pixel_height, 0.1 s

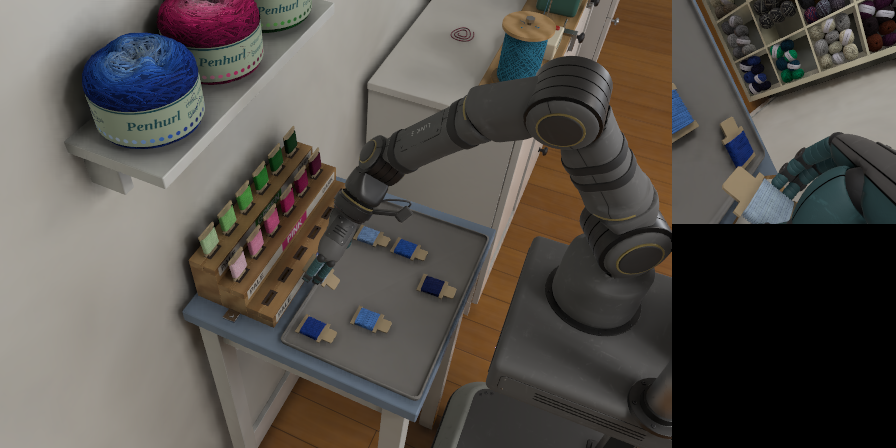R -27 838 665, -35 93 14, -44 -3 -90, 30, tips 12 17 105, 18 60 105, 4 60 106. Base. Camera 922, 0 74 68, 100 0 0

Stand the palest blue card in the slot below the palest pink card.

R307270096511500521485t500509498i500495499m500497499 B500500500
